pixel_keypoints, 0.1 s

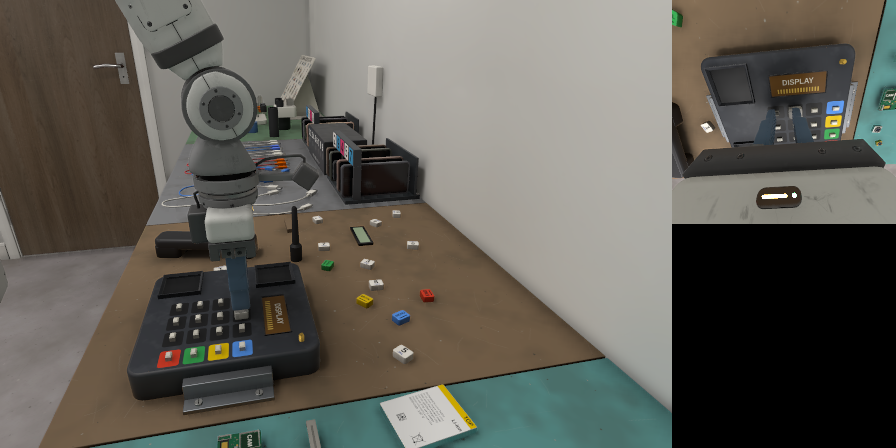R -117 83 517, 1 92 39, 21 38 -90, 23. Base. Camera 339, 0 -92 -40

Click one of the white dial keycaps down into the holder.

R393464497403585503403617496 B500500500
